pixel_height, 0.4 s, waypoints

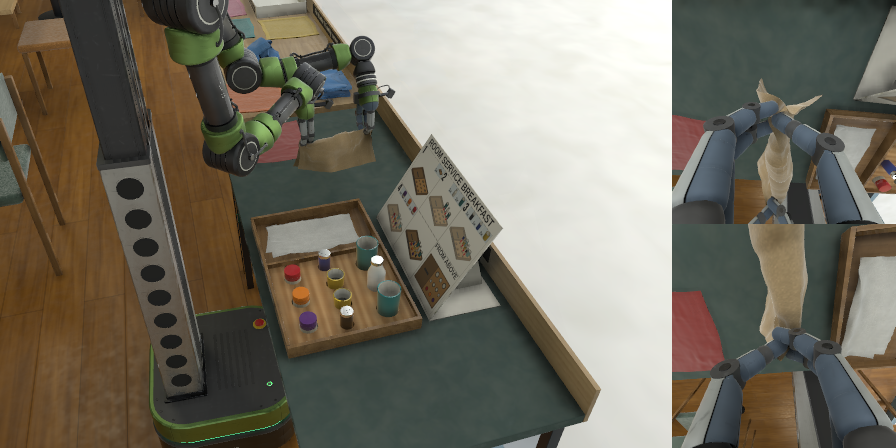R -97 950 1554, 0 100 -1, 27 -1 -96, 0, tips 0 -5 141, 12 -4 145, -12 8 143. L 86 949 1604, 0 100 1, 27 1 -96, 0, tips 0 -5 142, 12 -15 146, -12 -17 144. Base. Camera 1135, 0 63 77, 100 1 0

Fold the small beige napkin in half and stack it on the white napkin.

R288148186500500500500t500512494i500487493m500494498 L352140186500500501500t500485491i500518493m500509497 B500500500
